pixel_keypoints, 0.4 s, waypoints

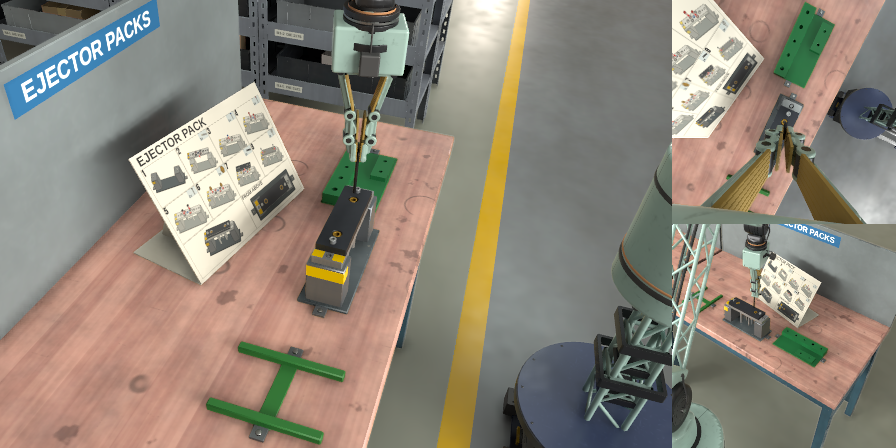R 42 -142 1095, -6 77 63, 100 4 4, 4. Camera 821, 6 -78 -63

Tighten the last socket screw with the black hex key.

R517322443507414443516411449
